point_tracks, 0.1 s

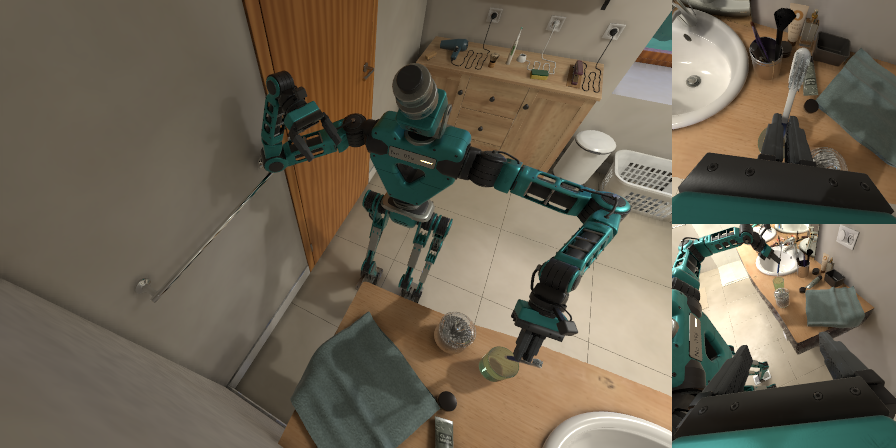R -35 -214 857, 57 82 8, -72 55 -42, 94. L 439 308 715, -22 94 26, -92 -29 27, 10. Camera 997, -5 -59 -80
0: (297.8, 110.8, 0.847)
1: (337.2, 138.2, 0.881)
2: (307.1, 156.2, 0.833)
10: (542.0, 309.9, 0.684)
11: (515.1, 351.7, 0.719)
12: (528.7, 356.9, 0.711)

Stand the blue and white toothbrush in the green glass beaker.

0: (297.8, 110.8, 0.847)
1: (337.2, 138.3, 0.881)
2: (307.1, 156.2, 0.833)
10: (540.9, 310.5, 0.688)
11: (516.3, 352.8, 0.722)
12: (525.4, 356.2, 0.717)
